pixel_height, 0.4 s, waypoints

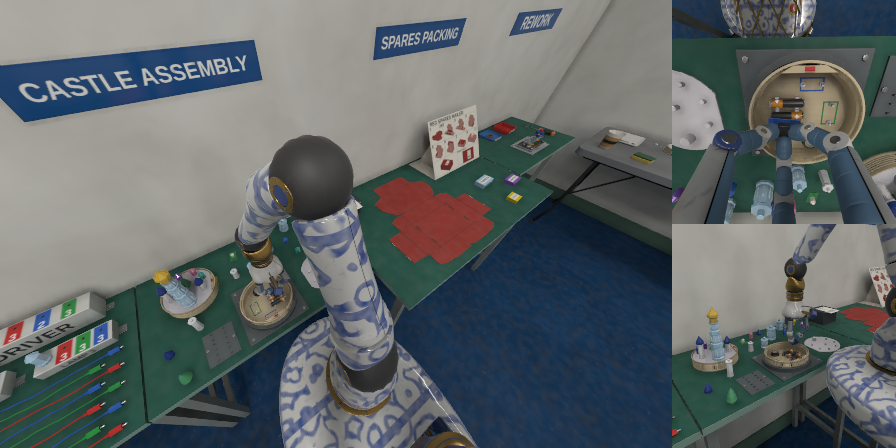R -199 654 340, -1 100 1, -100 0 -7, 6, tips 0 -14 146, 11 7 146, -4 2 142. Base. Camera 739, 0 73 68, 100 0 0

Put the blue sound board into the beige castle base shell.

R266305058499499500494t500510495i492487493m504499498 B500500500
